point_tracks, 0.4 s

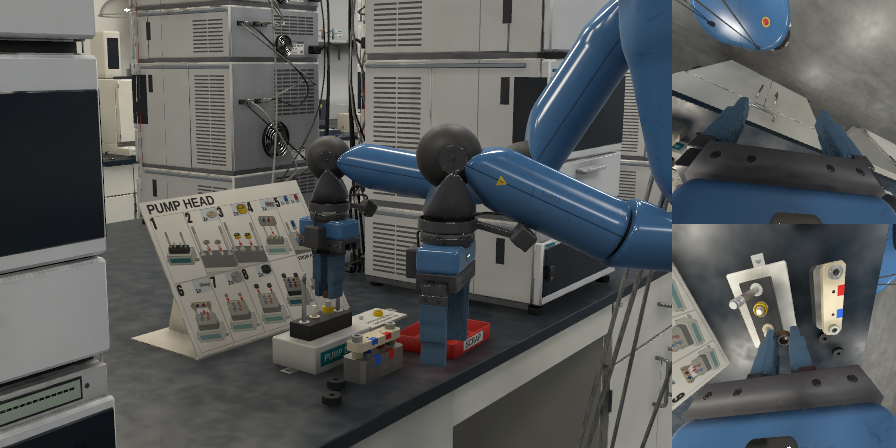R -12 111 1495, 0 98 18, 77 11 -63, 19. L 131 141 1051, 0 98 18, -36 17 -92, 94. Base. Camera 506, 0 -98 -18
0: (327.8, 218.9, 1.474)
1: (319.1, 286.5, 1.507)
2: (336.5, 290.2, 1.483)
10: (446.1, 242.8, 1.029)
11: (431.5, 355.6, 0.998)
12: (455.4, 328.0, 1.103)
base: (0.000, 0.000, 0.000)

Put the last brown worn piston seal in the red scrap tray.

0: (373.4, 230.3, 1.495)
1: (370.5, 297.2, 1.525)
2: (375.4, 300.0, 1.507)
10: (446.6, 242.7, 1.029)
11: (431.9, 355.4, 0.998)
12: (455.8, 327.8, 1.103)
